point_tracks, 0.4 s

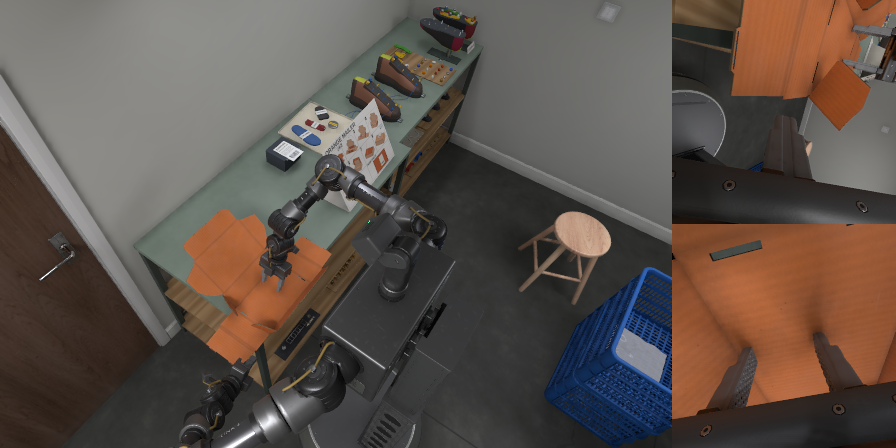R -237 220 1601, -23 77 60, 84 47 -28, 58. L -273 445 1412, 31 -29 91, 35 -85 -39, 0. Base. Camera 1443, 6 -60 -80
0: (275.6, 259.2, 1.529)
1: (262.6, 277.1, 1.612)
2: (279.3, 287.9, 1.590)
10: (232.1, 382.2, 1.303)
11: (252.2, 357.2, 1.408)
12: (250.6, 361.6, 1.416)
base: (0.000, 0.000, 0.000)

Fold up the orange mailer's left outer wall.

0: (276.0, 261.0, 1.538)
1: (263.0, 278.5, 1.622)
2: (279.6, 289.3, 1.600)
10: (220.2, 393.0, 1.324)
11: (240.7, 368.1, 1.430)
12: (239.0, 372.6, 1.438)
